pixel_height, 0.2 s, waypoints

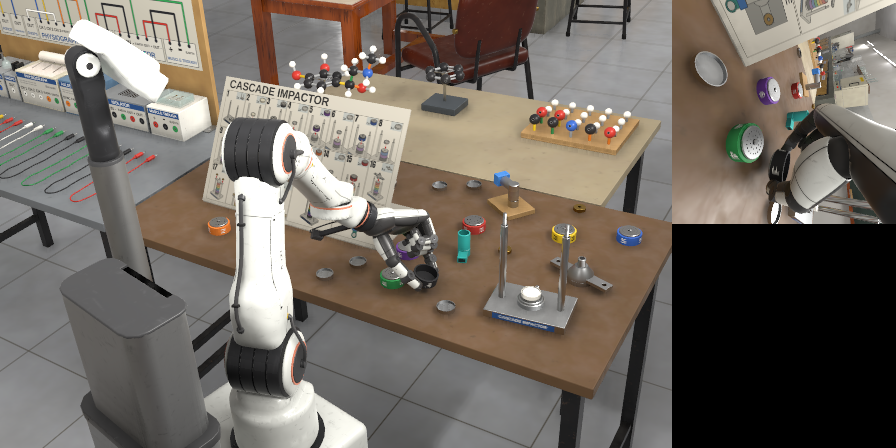R 116 1044 1487, 49 81 -33, 56 0 83, 31, tips 21 31 176, 21 102 178, 9 64 89, -15 61 80, -31 59 72. Base. Camera 1083, -4 52 85, 100 7 0

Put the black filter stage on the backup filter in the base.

R423272043510501515484t501521496i502480496m500500500r500501500l501499501 B500500500
